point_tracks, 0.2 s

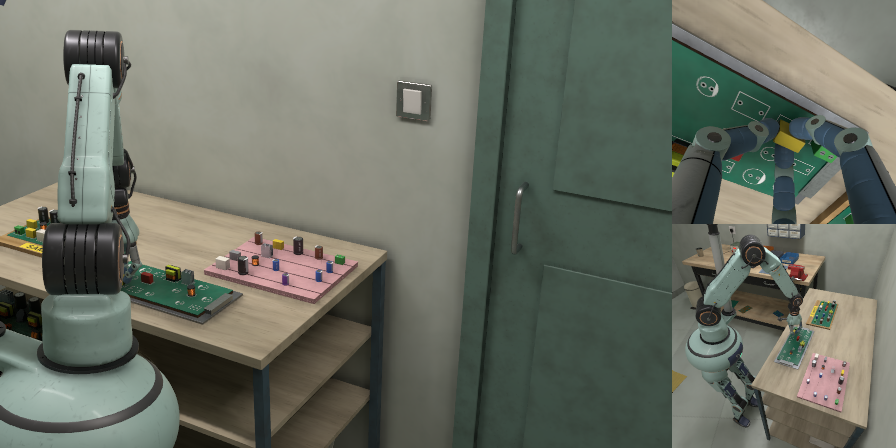R -483 118 1913, -1 92 39, -87 -20 44, 12, tips 0 -14 146, 12 7 146, -12 7 146. Base. Camera 918, 1 -92 -40
0: (116.2, 226.3, 1.866)
1: (126.2, 276.8, 1.906)
2: (115.5, 273.6, 1.920)
3: (0.000, -0.014, 0.146)
4: (0.012, 0.007, 0.146)
5: (-0.012, 0.007, 0.146)
base: (0.000, 0.000, 0.000)

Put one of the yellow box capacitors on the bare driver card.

0: (116.3, 227.9, 1.868)
1: (124.4, 277.8, 1.910)
2: (117.6, 275.7, 1.919)
3: (0.000, 0.004, 0.136)
4: (-0.011, -0.005, 0.130)
5: (0.010, -0.005, 0.131)
